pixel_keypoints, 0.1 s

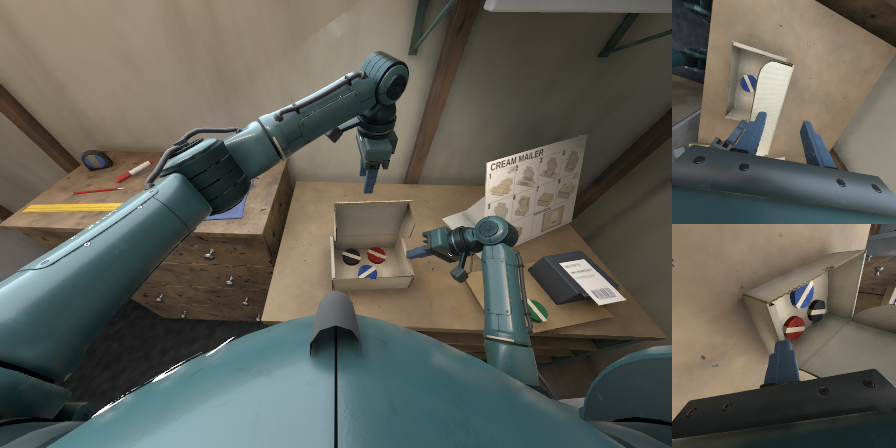R 210 84 620, -58 31 75, -80 -36 -47, 0. L 70 -103 520, -2 60 80, -10 -80 60, 48. Base. Head 0 49. Camera 606, 0 -66 -75

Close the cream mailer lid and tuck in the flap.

R614530509577548511570543505 L533370556525428537530455531 B500500500
